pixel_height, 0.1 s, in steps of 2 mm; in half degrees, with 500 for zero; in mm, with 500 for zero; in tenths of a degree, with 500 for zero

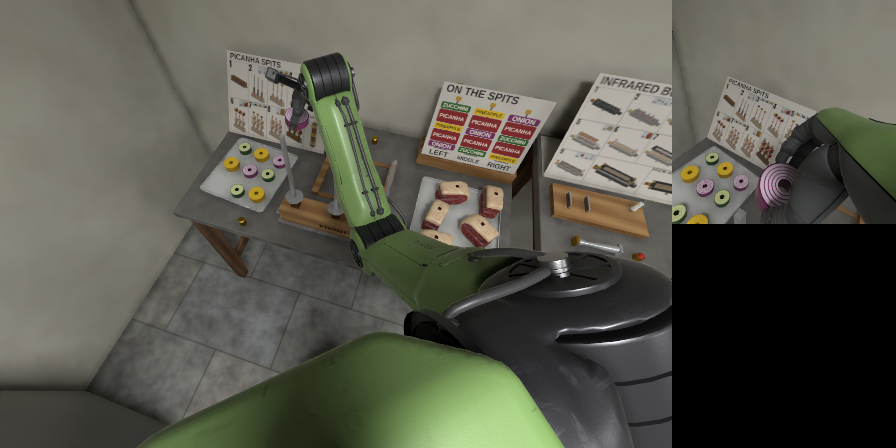R -93 464 558, -39 92 9, 12 -4 99, 48, tips 15 15 125, 24 77 125, 6 78 126, -10 40 64. Base. Camera 893, 0 87 50, 100 0 0

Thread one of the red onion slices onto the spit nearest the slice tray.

R295114213500500500496t500503500i500499500m500498499r500500499 B500500500
